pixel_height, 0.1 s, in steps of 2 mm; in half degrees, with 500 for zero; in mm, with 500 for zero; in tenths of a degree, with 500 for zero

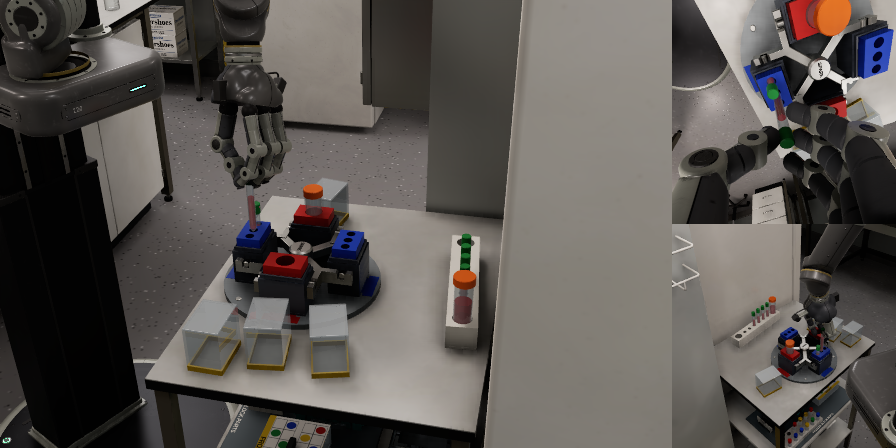R -160 596 1217, -1 95 -30, 81 -17 -56, 10, tips 0 -16 175, 30 11 176, 0 18 178, -30 11 176. Base. Camera 1637, -1 50 87, 100 2 0

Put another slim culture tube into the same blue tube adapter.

R247184510501500500490t500507497i500500500m500490496r500500500 B500500500
